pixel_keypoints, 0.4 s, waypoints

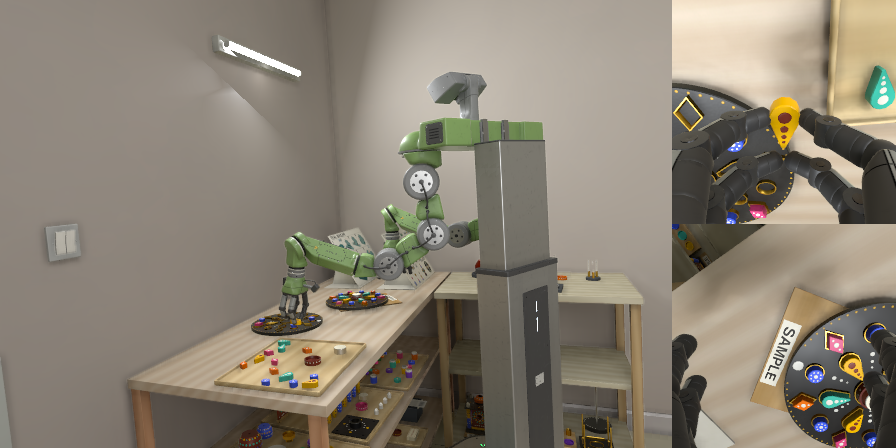R 252 212 1987, 7 99 7, -80 10 -60, 126, tips 18 -74 147, 18 74 147, -18 74 147, -18 -74 147. L -147 322 1596, -8 99 15, -49 9 -87, 19, tips 18 17 147, 18 -17 147, -18 -8 143, -18 9 144. Base. Camera 497, -7 -99 -7

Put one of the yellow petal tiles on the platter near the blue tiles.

R556531500570568500545577500 L460583564456632571461629561t500493497i500509497m500498500r500503501 B500500500
